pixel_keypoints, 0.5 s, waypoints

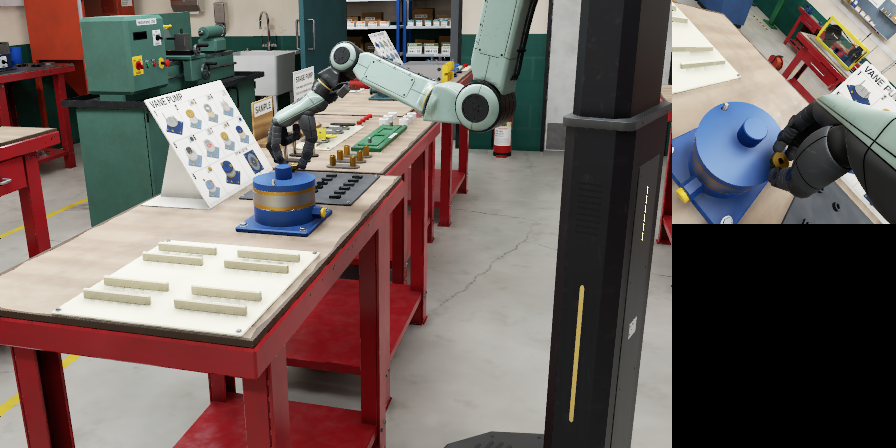R -99 -144 1676, -2 95 30, -100 -2 -1, 21, tips 20 36 149, 31 75 150, 8 76 149, -13 51 68. Base. Camera 490, -2 -95 -30

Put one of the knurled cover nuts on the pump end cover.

R457330498461408496452405504t502520494i499490497m500490496r500499500 B500500500
